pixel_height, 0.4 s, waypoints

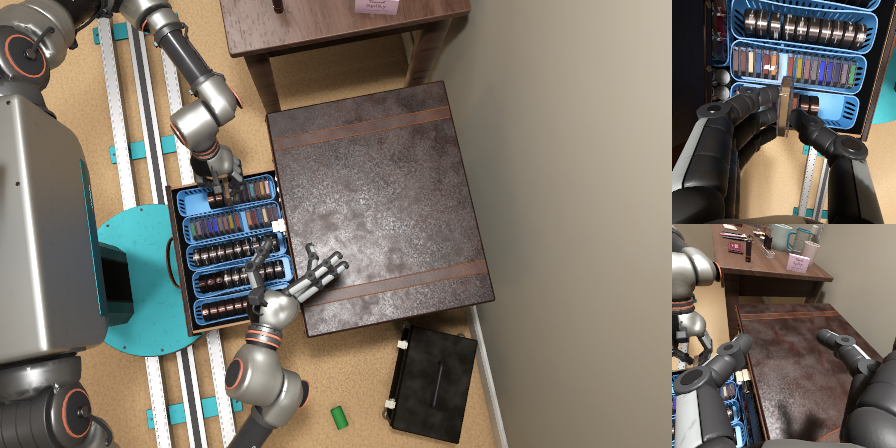R -88 1030 114, 22 22 95, 94 -30 -15, 64, tips 0 -42 145, 23 102 129, 0 40 147, -23 102 130. L -261 1316 295, 10 95 -31, -97 2 -24, 8, tips 0 13 144, 23 -13 146, 0 -13 146, -23 -13 146. Camera 1504, 0 99 15, 100 0 0

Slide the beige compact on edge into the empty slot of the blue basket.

R287248473500500500501t500500500i500500500m500501500r500499500 L227188151503503497492t500491496i500505498m500505498r500505498
